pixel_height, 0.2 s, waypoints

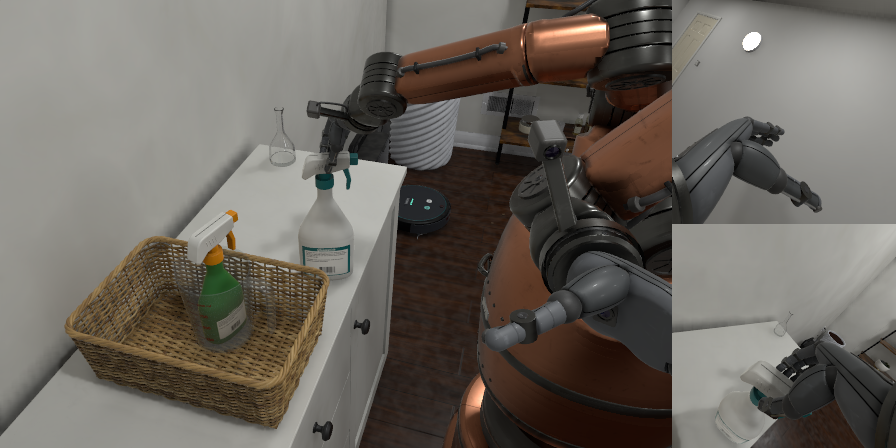R -19 472 815, -32 95 -1, -11 -3 99, 38, tips 12 11 105, 17 60 105, 3 62 105, -11 63 103. L 123 222 167, -73 -6 -68, -68 20 71, 81, tips 13 10 103, 18 -89 104, 3 -89 105, -11 -90 102. Camera 735, -1 60 80, 100 1 0

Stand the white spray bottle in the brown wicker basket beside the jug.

R325159259500500500491t500505500i500495500m500495500r500494500 L590377513
